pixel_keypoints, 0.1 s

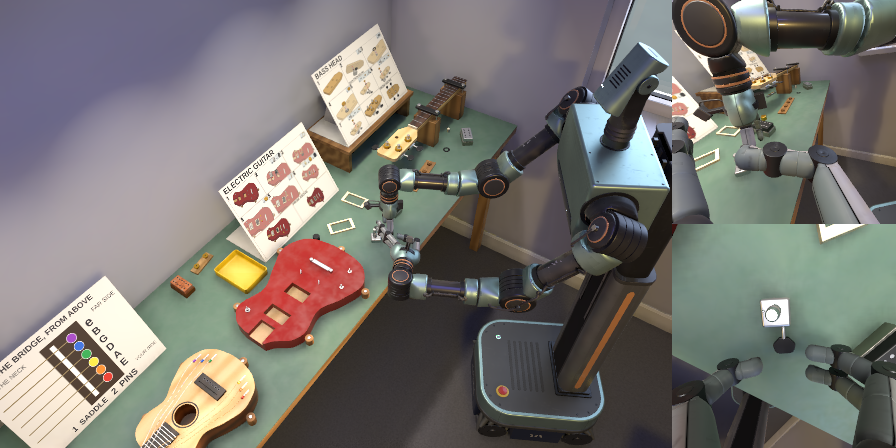R 182 15 1924, 6 67 74, -2 -74 67, 41, tips 0 -29 130, 12 28 131, -12 29 131. L 230 26 1755, 21 -62 75, 96 26 -5, 55, tips 0 -28 106, 12 -100 131, -12 -100 131. Base. Camera 1497, -6 -67 -74

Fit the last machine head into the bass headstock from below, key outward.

R552477510552524508551501511t500499500i500500500m500500500 L567549500584516500558505500t500500500i500500499m500500500 B500500500
